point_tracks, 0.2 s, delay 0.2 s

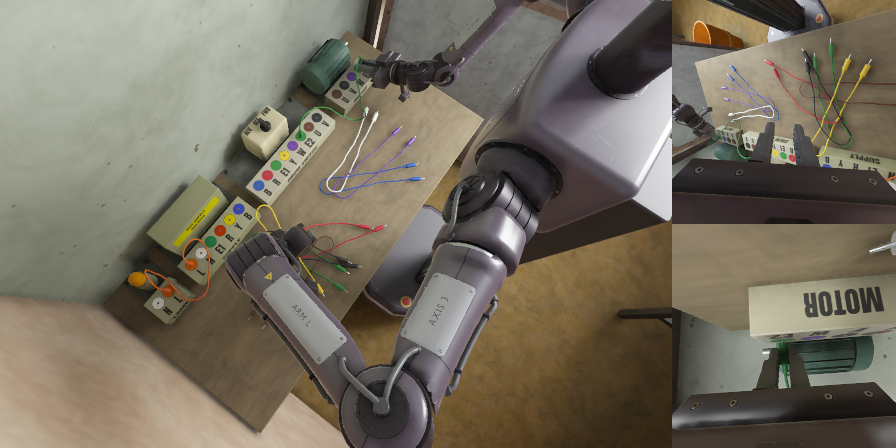R 83 -502 1216, -73 -39 56, -59 77 -23, 12. L -70 40 850, 29 -15 95, -68 67 31, 24. Base. Camera 1939, 5 -25 -97
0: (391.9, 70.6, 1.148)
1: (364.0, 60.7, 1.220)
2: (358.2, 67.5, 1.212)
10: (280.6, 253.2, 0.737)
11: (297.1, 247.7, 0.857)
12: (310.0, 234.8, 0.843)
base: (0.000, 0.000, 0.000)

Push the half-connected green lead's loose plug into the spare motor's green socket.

0: (391.5, 71.4, 1.153)
1: (362.9, 63.6, 1.225)
2: (359.3, 68.0, 1.221)
10: (280.2, 252.6, 0.737)
11: (296.8, 247.2, 0.857)
12: (309.7, 234.3, 0.844)
